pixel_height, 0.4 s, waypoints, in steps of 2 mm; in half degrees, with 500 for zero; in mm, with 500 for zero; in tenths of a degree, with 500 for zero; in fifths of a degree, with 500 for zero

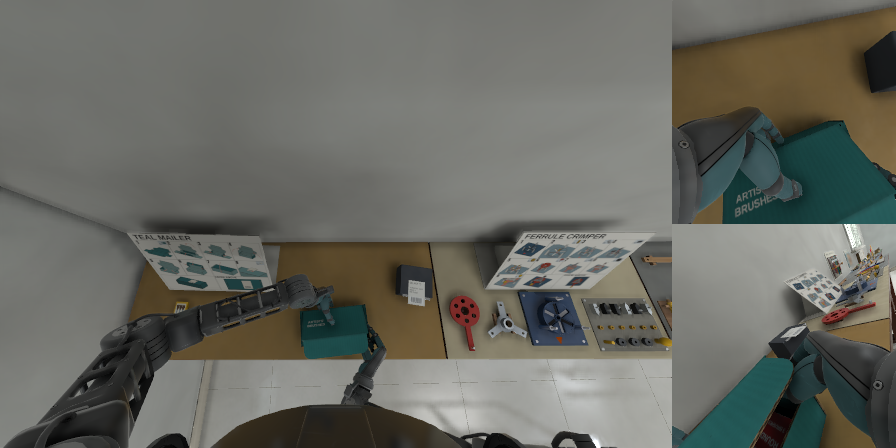R 106 858 -57, -25 39 89, 94 -11 31, 0, tips 16 38 124, 16 54 126, 7 45 62, -10 43 56. L -16 845 -2, 40 63 -67, 5 -74 -67, 44, tips 15 -6 124, 15 -88 125, 6 -43 74, -10 -40 66. Base. Head 0 69. Camera 1696, 0 93 36, 100 0 0

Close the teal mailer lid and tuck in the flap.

R365328419500499500511t500489500i499512499m500498505r500499505 L330311426500500500501t500500500i500500500m500500500r500500500 B500500500
